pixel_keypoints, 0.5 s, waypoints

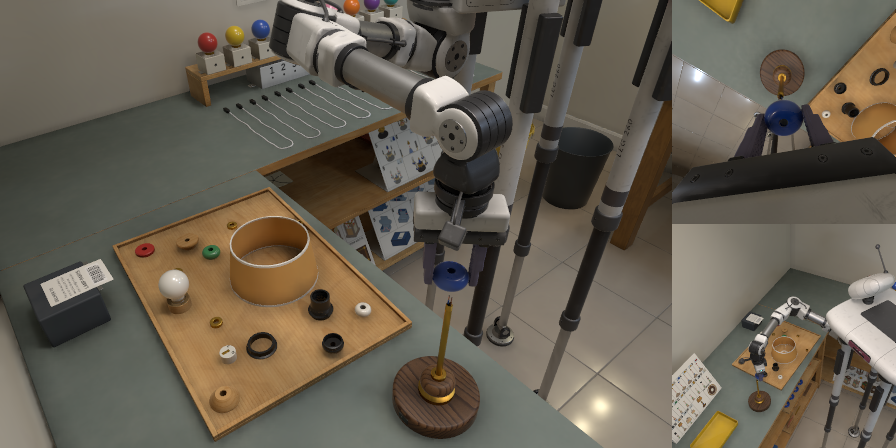R 156 69 714, 2 79 61, -100 -4 9, 49. Base. Camera 762, -3 -79 -61

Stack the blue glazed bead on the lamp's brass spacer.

R624493494637599495590597494 B500500500
